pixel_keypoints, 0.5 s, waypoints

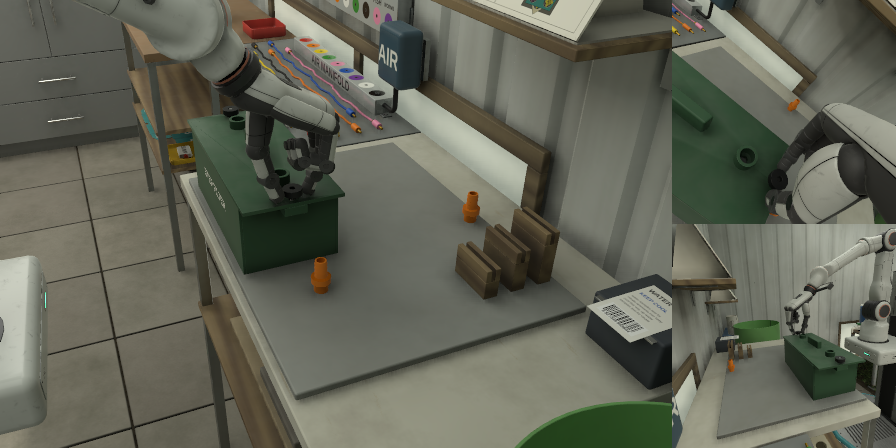R -63 -55 953, -1 85 52, 88 -24 41, 14, tips 21 42 177, 22 92 179, 9 63 99, -14 58 89, -31 58 80. Base. Camera 612, 0 -85 -52

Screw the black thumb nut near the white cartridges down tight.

R454325500449444503463439497t481510499i518491499m500500500r500500500l501500500 B500500500
